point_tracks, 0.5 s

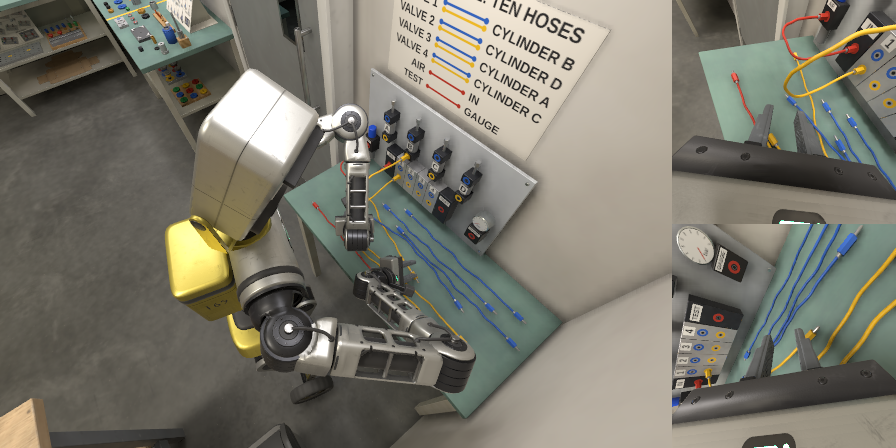R 232 138 967, 74 -12 66, 8 99 9, 31. L 54 -30 1015, 0 -34 94, 100 -6 -2, 31. Base. Camera 986, -5 -53 -84
0: (385.9, 277.2, 0.887)
1: (410.3, 260.1, 0.965)
2: (411.2, 276.3, 0.969)
10: (353.8, 226.5, 0.902)
11: (359.6, 213.1, 1.015)
12: (343.9, 214.0, 1.016)
base: (0.000, 0.000, 0.000)

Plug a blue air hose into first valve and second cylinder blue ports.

0: (418.7, 281.3, 0.879)
1: (447.7, 277.4, 0.944)
2: (445.5, 294.4, 0.938)
10: (361.2, 231.9, 0.955)
11: (356.2, 218.3, 1.069)
12: (342.4, 223.2, 1.061)
